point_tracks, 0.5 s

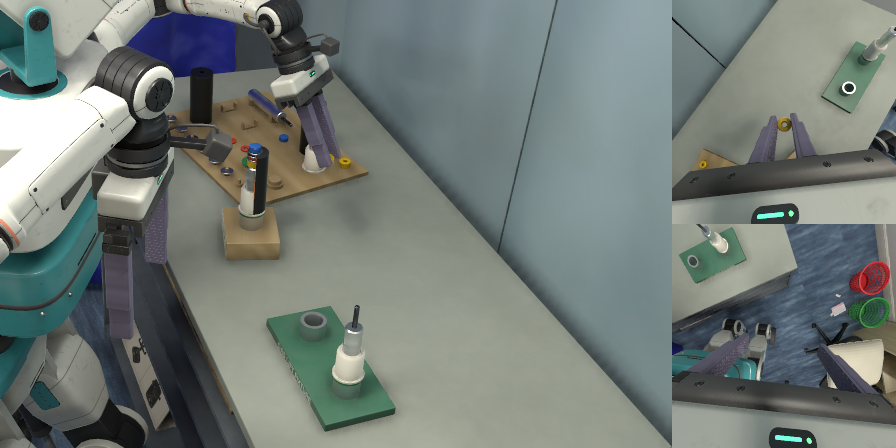R -223 73 1121, -9 82 56, -12 55 -83, 128. L -13 -120 1742, 31 88 37, -43 48 -77, 25. Base. Camera 1864, 10 -82 -56
0: (136.9, 199.1, 1.054)
1: (156.1, 249.7, 1.182)
2: (119.7, 328.8, 1.060)
10: (305.5, 92.1, 1.698)
11: (322.0, 160.3, 1.725)
12: (333.1, 149.6, 1.759)
base: (0.000, 0.000, 0.000)

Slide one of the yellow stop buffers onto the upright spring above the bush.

0: (137.1, 199.3, 1.053)
1: (156.3, 249.7, 1.182)
2: (119.9, 329.0, 1.060)
10: (329.4, 137.2, 1.565)
11: (356.6, 202.5, 1.613)
12: (356.5, 190.8, 1.642)
